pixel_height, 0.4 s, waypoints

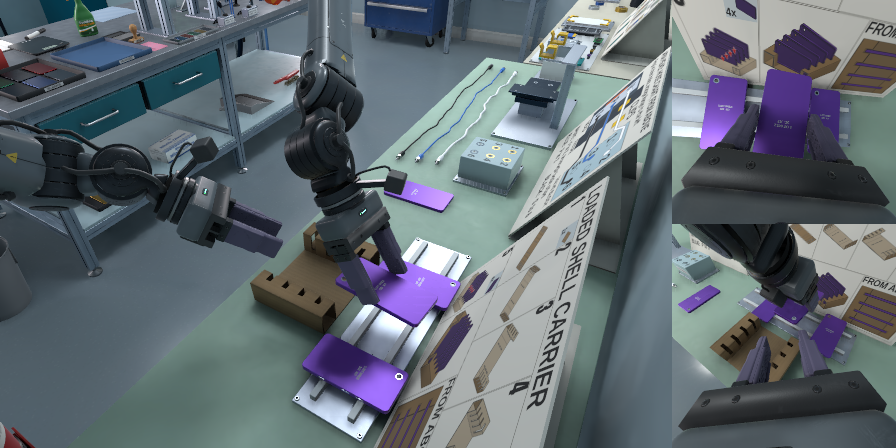R -105 422 504, 85 53 3, 13 -16 -98, 40. L 52 482 472, 42 83 -37, -59 -5 -80, 67. Base. Camera 586, -2 62 78, 100 3 0

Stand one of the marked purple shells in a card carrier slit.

R301247181476433471488 L375238167483556550488 B500500500
